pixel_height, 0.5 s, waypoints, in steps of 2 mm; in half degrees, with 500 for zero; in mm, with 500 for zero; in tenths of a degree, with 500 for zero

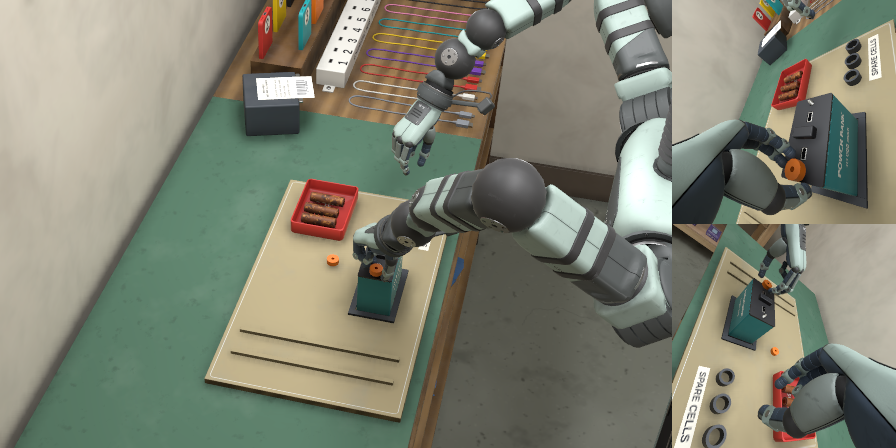R 163 1238 1556, 1 100 0, -75 0 -66, 13, tips 12 22 104, 13 57 106, 6 37 62, -8 34 55. L 93 1270 1325, 0 100 0, 58 0 -82, 28, tips 13 -19 105, 20 -60 105, 5 -60 105, -8 -34 55. Base. Camera 2236, 1 66 75, 100 -2 0

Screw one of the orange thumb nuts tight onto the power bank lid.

R413164499500500500499t500500500i500500500m500499500r500500500 L376265484500381500501t500500500i500500500m500499500r500500500 B500500500
